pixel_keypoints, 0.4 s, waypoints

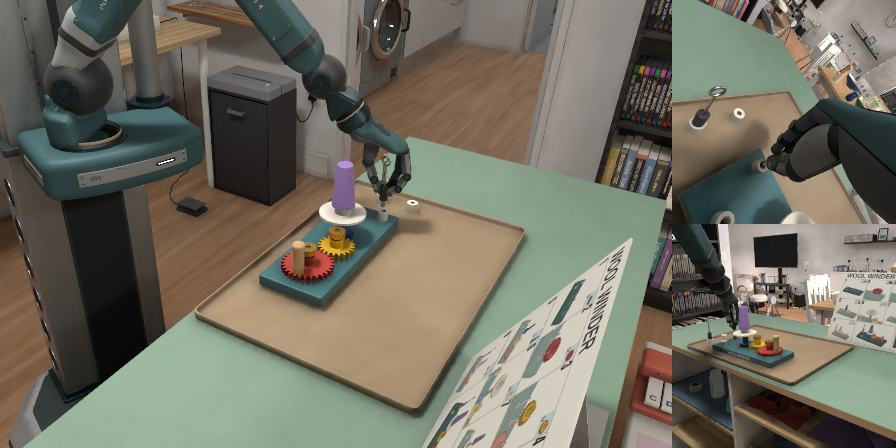R 91 -70 1175, -1 88 47, 100 4 -5, 6, tips 16 35 124, 21 53 125, 4 57 125. Camera 640, 4 -85 -52

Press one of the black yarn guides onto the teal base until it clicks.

R550355505542446504552446504t499511496i500497499m501491496
